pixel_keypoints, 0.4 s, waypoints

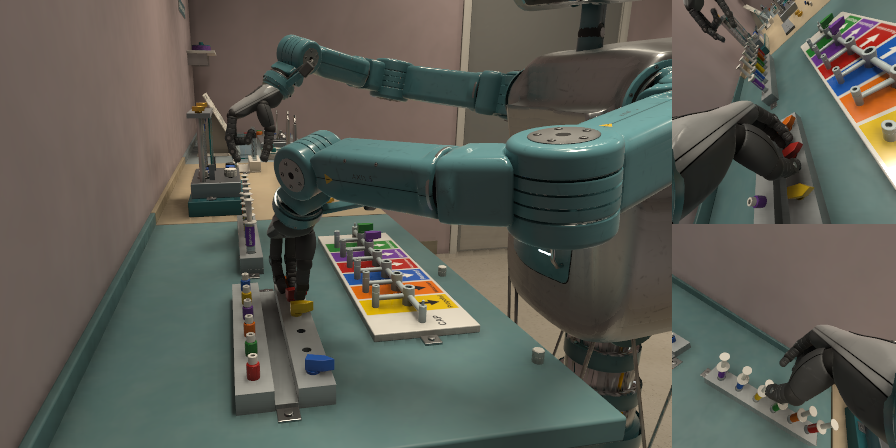R -162 -131 1018, 5 100 3, -98 5 -19, 21, tips 15 22 124, 15 72 125, 6 44 74. L -62 92 774, 0 96 26, 46 23 -86, 28, tips 15 -25 124, 24 -69 126, 6 -68 125. Base. Camera 335, 0 -96 -26

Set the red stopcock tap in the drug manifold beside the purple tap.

R411302500427396500402397499t500500500i500500500m500500500 L455473501462600506452587495t500495500i500506500m500505500 B500500500
